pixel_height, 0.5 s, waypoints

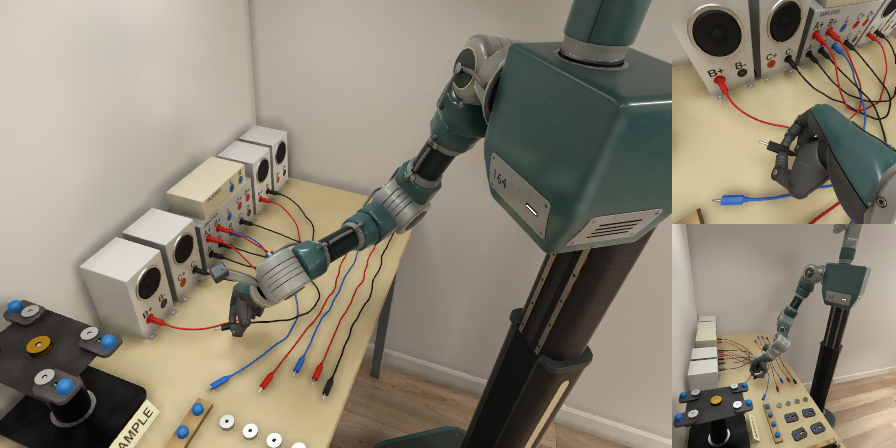R -174 721 596, -32 90 -29, -31 19 93, 1, tips 19 34 106, 18 55 110, 6 43 68, -10 40 61, -21 39 55. Base. Camera 776, 3 60 80, 100 -4 0

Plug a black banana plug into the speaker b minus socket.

R211319050486541498499t500507496i503487492m500500497r500500496l500501498 B500500500
